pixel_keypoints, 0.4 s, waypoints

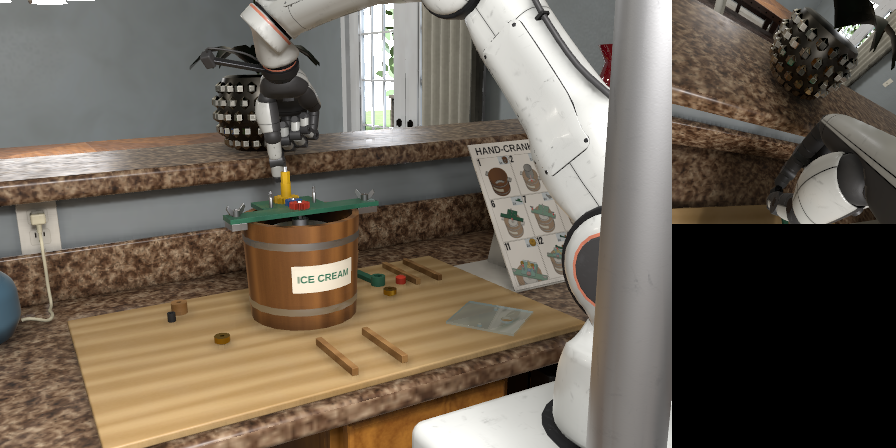R -105 -102 1236, 4 97 23, 4 -23 97, 0, tips 23 52 177, 23 82 179, 9 64 89, -14 61 80, -32 60 72. Base. Camera 430, -3 -97 -24

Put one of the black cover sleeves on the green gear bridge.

R469299439472404440473401441t500512496i502488495m500500500r500500499l501500500 B500500500
